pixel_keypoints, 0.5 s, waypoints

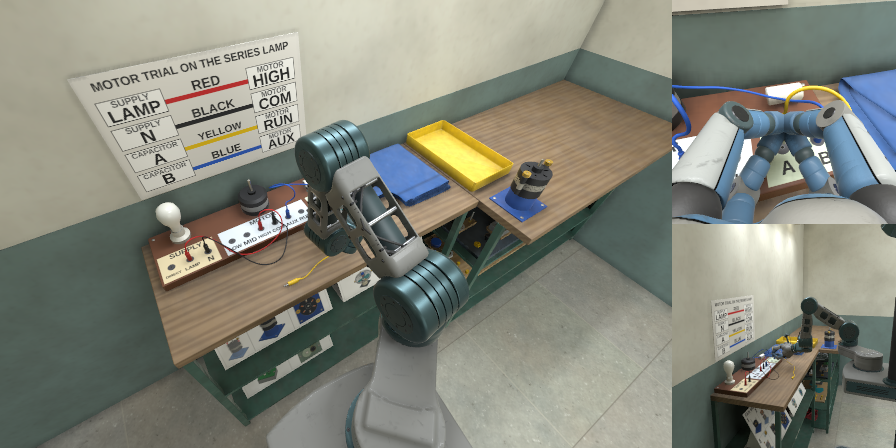R -46 -94 974, -29 -45 84, 74 45 50, 3, tips 0 -8 155, 8 0 154, 0 13 157, -12 0 157. Base. Camera 750, 0 -67 -74

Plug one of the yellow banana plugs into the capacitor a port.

R494482513481456514485459509t500511494i484500489m500477486r524500485 B500500500
